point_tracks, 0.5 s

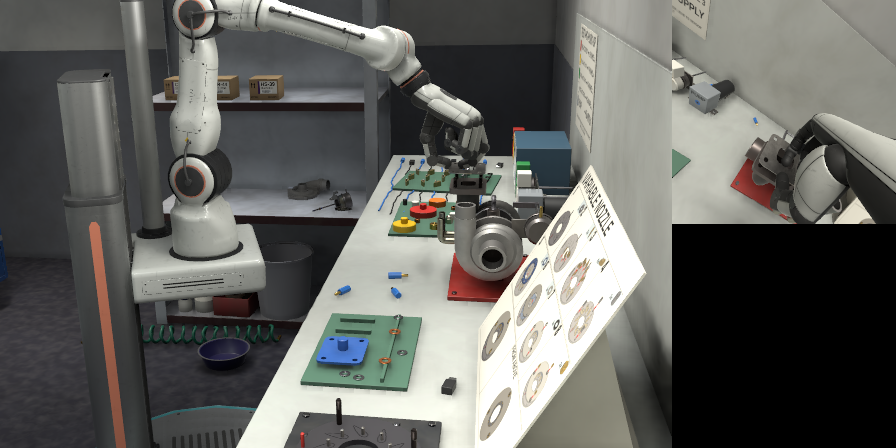R 253 -114 1745, 4 95 31, 98 2 -19, 3, tips 24 48 154, 26 82 157, 9 63 92, -14 60 82, -31 59 74. Base. Camera 1450, -3 -95 -30
0: (454.7, 113.2, 1.708)
1: (448.9, 169.3, 1.747)
2: (459.9, 169.4, 1.743)
3: (0.024, 0.048, 0.154)
4: (0.026, 0.082, 0.157)
5: (0.009, 0.063, 0.092)
6: (-0.014, 0.060, 0.082)
7: (-0.031, 0.059, 0.074)
base: (0.000, 0.000, 0.000)

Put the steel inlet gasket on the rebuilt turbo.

0: (454.9, 113.5, 1.708)
1: (450.1, 169.4, 1.748)
2: (459.8, 169.5, 1.744)
3: (0.024, 0.052, 0.153)
4: (0.026, 0.078, 0.154)
5: (0.009, 0.063, 0.091)
